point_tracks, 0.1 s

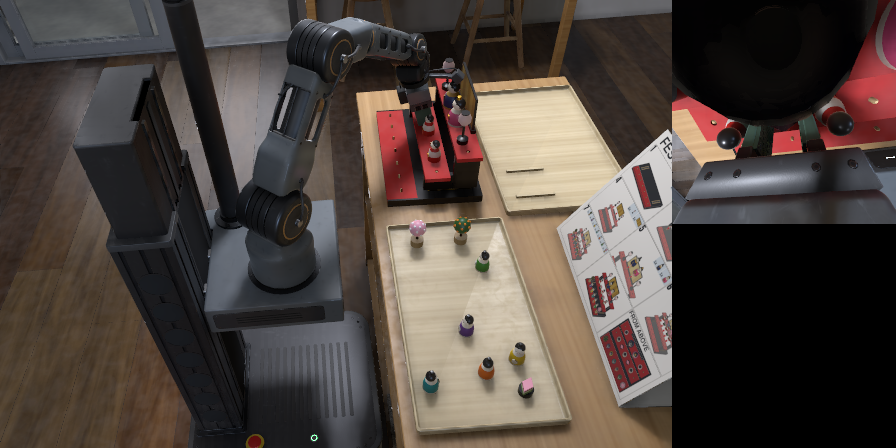R 220 -273 1464, 31 66 68, 2 72 -70, 31. Base. Camera 962, -6 -70 -72
0: (412.6, 73.7, 1.382)
1: (421.8, 107.8, 1.482)
2: (424.3, 119.9, 1.446)
base: (0.000, 0.000, 0.000)

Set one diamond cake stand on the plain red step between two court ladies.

0: (412.6, 74.3, 1.384)
1: (421.3, 106.8, 1.489)
2: (424.7, 122.3, 1.443)
